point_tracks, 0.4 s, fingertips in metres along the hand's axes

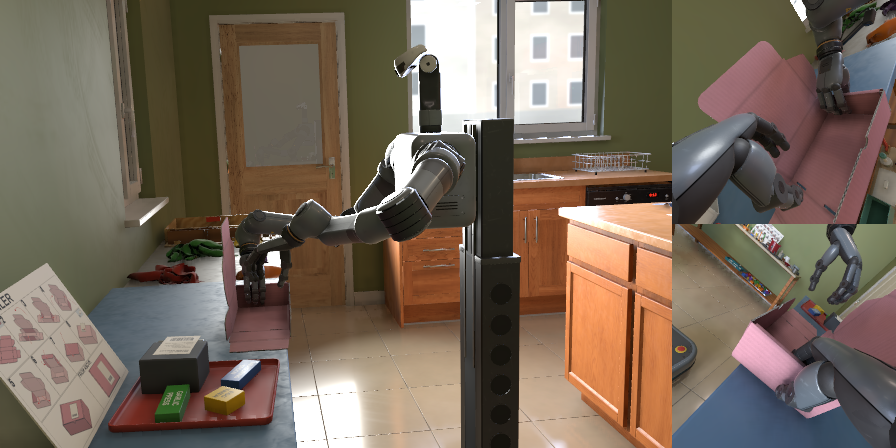R -232 223 1949, 5 100 5, 16 4 -99, 5, tips 17 47 122, 26 69 124, 6 68 123, -14 67 120. L -176 145 1714, -16 97 20, 89 23 -40, 52, tips 17 -12 123, 27 -80 125, 6 -81 124, -16 -81 121. Base. Camera 1351, -4 -99 -16
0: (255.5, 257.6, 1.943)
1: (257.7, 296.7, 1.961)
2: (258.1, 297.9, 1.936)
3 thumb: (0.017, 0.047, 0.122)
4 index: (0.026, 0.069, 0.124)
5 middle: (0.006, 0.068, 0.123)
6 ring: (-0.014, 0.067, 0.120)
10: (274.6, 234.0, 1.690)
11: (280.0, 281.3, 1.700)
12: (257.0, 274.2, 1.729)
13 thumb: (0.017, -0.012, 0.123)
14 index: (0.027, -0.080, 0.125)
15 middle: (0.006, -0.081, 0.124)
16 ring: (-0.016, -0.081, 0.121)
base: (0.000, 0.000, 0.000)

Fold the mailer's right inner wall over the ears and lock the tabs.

0: (255.6, 258.2, 1.944)
1: (257.9, 297.2, 1.962)
2: (258.3, 298.6, 1.937)
3 thumb: (0.017, 0.046, 0.122)
4 index: (0.026, 0.070, 0.124)
5 middle: (0.006, 0.069, 0.123)
6 ring: (-0.014, 0.068, 0.120)
10: (268.6, 236.4, 1.650)
11: (277.8, 284.7, 1.653)
12: (255.4, 279.6, 1.688)
13 thumb: (0.016, -0.012, 0.123)
14 index: (0.026, -0.080, 0.125)
base: (0.000, 0.000, 0.001)
